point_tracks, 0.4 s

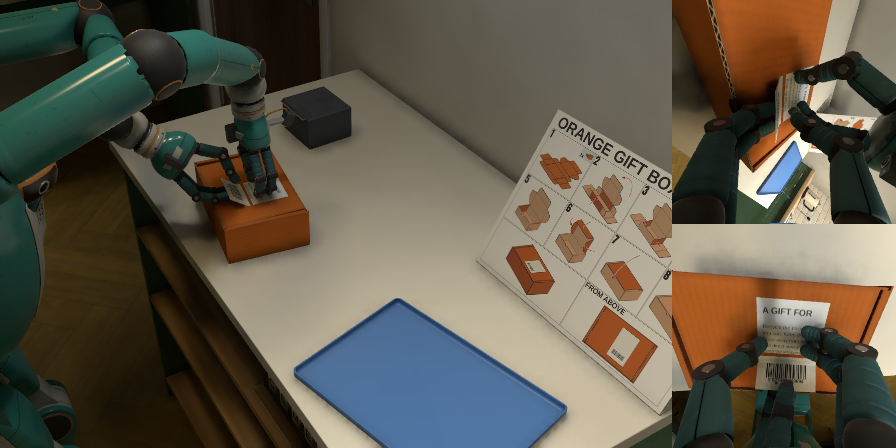R -147 -78 1543, 4 79 61, 46 52 -72, 36, tips 0 -27 146, 12 27 146, -12 26 146. L -198 -73 1517, 78 44 43, 59 -76 -29, 15, tips 0 16 145, 12 -16 147, -12 -17 147. Base. Camera 947, -1 -80 -60
0: (249.6, 125.0, 1.470)
1: (250.2, 173.7, 1.563)
2: (262.1, 188.4, 1.523)
3: (0.000, -0.027, 0.146)
4: (0.012, 0.027, 0.146)
5: (-0.012, 0.026, 0.146)
10: (169.4, 151.4, 1.465)
11: (231.8, 175.7, 1.512)
12: (221.3, 190.4, 1.522)
13: (0.000, 0.016, 0.145)
14: (0.012, -0.016, 0.147)
15: (-0.012, -0.017, 0.147)
base: (0.000, 0.000, 0.000)

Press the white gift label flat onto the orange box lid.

0: (250.0, 127.4, 1.473)
1: (250.4, 175.9, 1.566)
2: (262.3, 190.6, 1.525)
4: (0.012, 0.026, 0.147)
10: (167.9, 151.1, 1.464)
11: (230.2, 175.6, 1.511)
12: (219.9, 189.9, 1.521)
13: (0.000, 0.015, 0.145)
14: (0.012, -0.015, 0.146)
15: (-0.012, -0.015, 0.147)
